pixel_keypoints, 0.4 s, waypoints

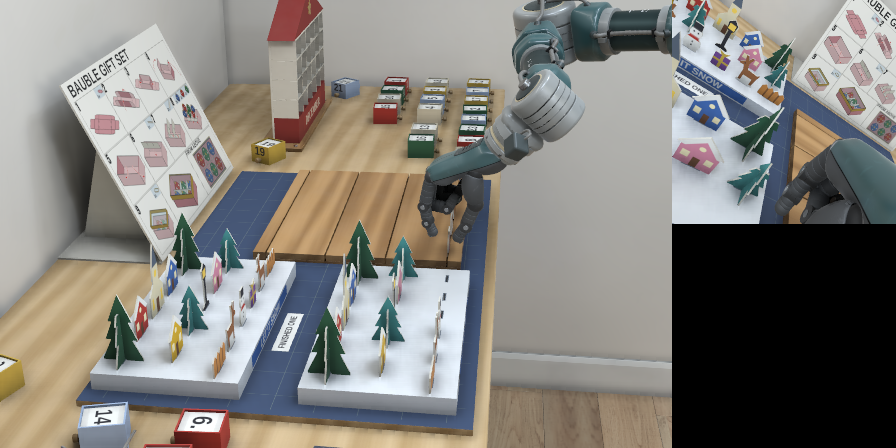R 151 8 1391, -8 90 43, -94 -21 27, 10, tips 15 29 125, 16 65 125, 7 44 74, -10 40 66, -22 39 60. Base. Camera 654, -2 -92 -39

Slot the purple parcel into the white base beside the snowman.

R623368572622485570602479569t500499500i500500501m500499500r500500500l500500500 B500500500
